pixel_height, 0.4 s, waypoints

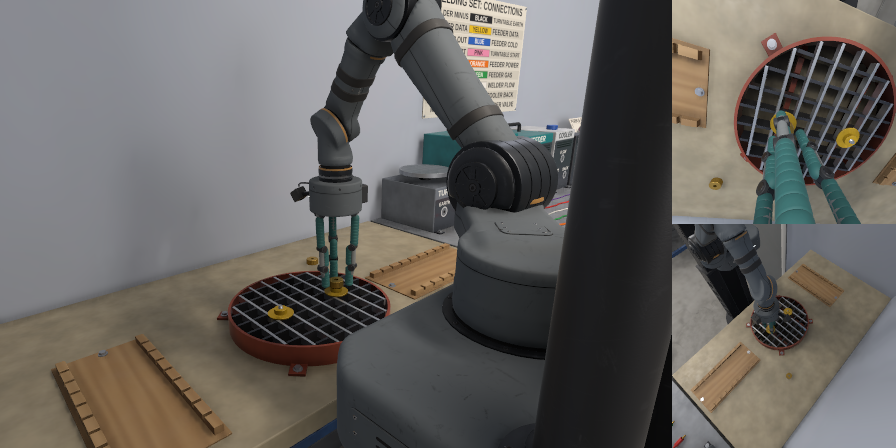R -2 369 832, 0 100 0, 17 0 -99, 38. Base. Camera 440, 0 30 95, 100 1 0

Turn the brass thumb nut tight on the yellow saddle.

R335275071499396500500 B500499500
